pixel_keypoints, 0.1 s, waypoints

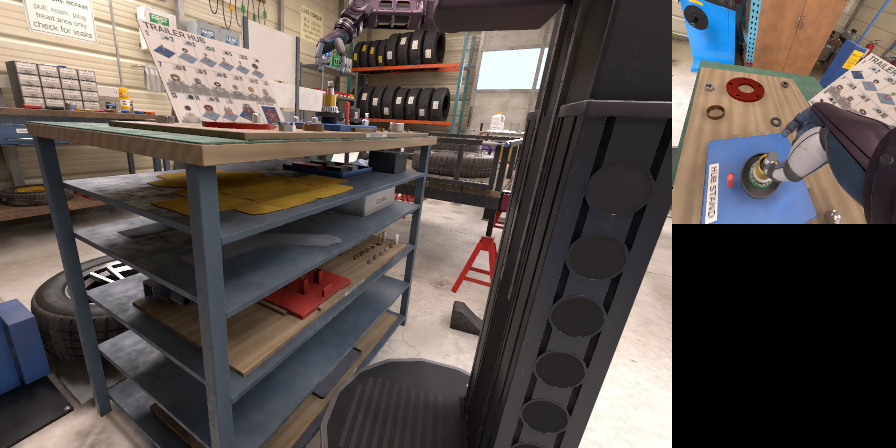R -14 -414 844, 6 100 -2, -95 5 -31, 28, tips 13 11 105, 13 67 105, 5 37 62, -8 34 56, -18 33 50. Base. Camera 891, 5 -95 -30

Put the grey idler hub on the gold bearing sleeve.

R491202500505270504482267496t500487501i504513501m499512527r500500500l500500500 B500500500
